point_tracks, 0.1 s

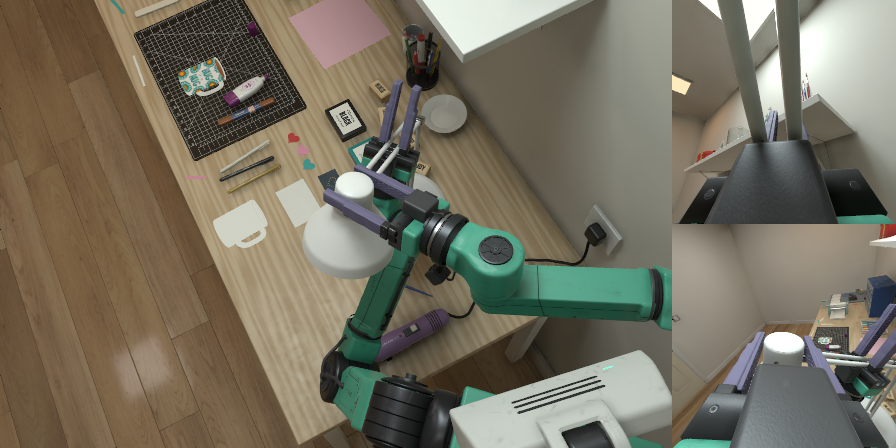R 16 -53 937, -78 -44 45, 63 -54 56, 56. L 104 -196 1014, 15 -79 -59, 91 35 -24, 17. Camera 1423, -10 -41 -91
0: (419.8, 223.5, 0.883)
1: (329.2, 198.9, 0.916)
2: (363.6, 170.6, 0.958)
10: (389.0, 159.5, 1.085)
11: (416.8, 94.6, 1.010)
12: (393.4, 86.9, 1.019)

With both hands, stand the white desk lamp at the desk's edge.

0: (404.0, 230.6, 0.883)
1: (311.9, 214.6, 0.912)
2: (338.5, 185.4, 0.951)
10: (363.4, 167.9, 1.080)
11: (378.2, 99.3, 1.008)
12: (365.2, 96.6, 1.012)
